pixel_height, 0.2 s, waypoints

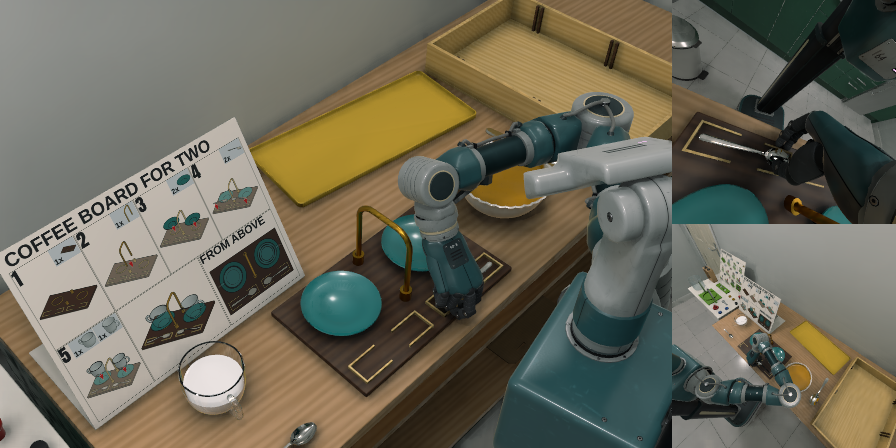R 183 1057 843, -9 99 13, 53 16 -83, 20, tips 15 30 124, 24 64 125, 6 67 126, -10 39 65, -22 39 59. Base. Camera 1090, 0 72 69, 100 1 0

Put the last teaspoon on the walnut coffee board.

R451294043500499500515t499488500i500510501m500506500r500500499l500499500 B500500500
